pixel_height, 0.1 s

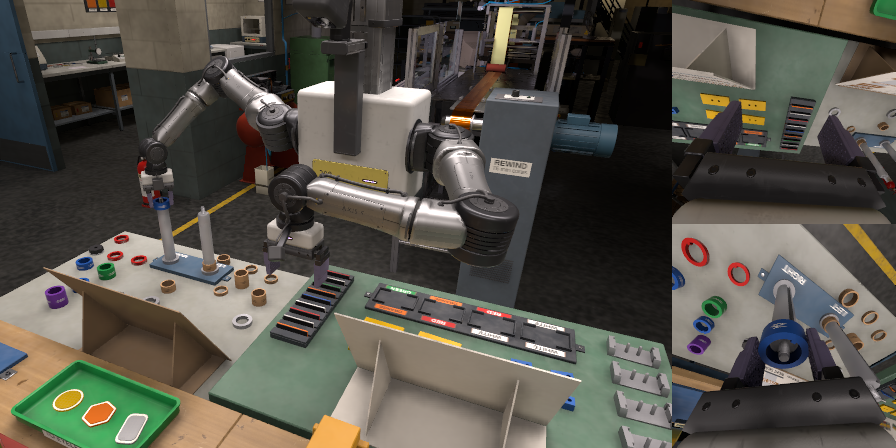R -575 617 1416, 0 100 0, 93 0 36, 52. L -70 477 763, 0 100 0, -91 0 42, 94. Base. Camera 865, 1 44 90, 100 -2 0

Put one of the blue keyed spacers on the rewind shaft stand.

R160200247500500500491 L295270388 B500500500
